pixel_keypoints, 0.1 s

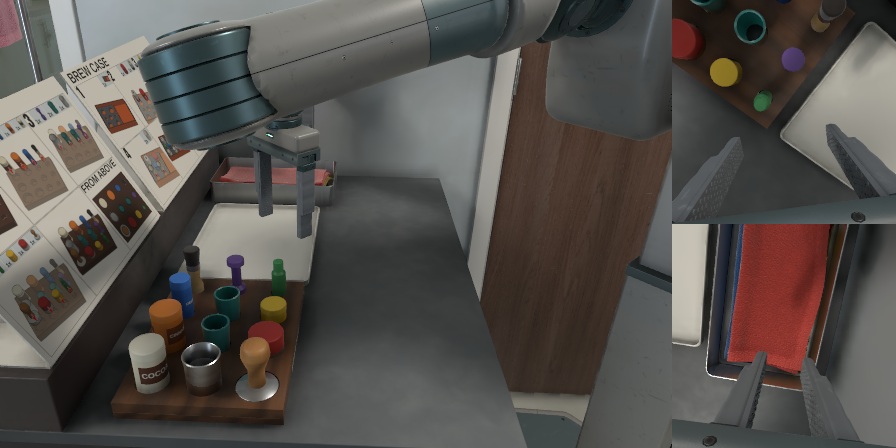R -68 -221 1364, -2 89 45, 3 -45 89, 39. L -87 -9 939, -2 89 46, -68 -35 64, 93. Base. Camera 571, 1 -89 -46

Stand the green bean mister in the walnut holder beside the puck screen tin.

R471291500 L453369539433451539477485534 B500500500
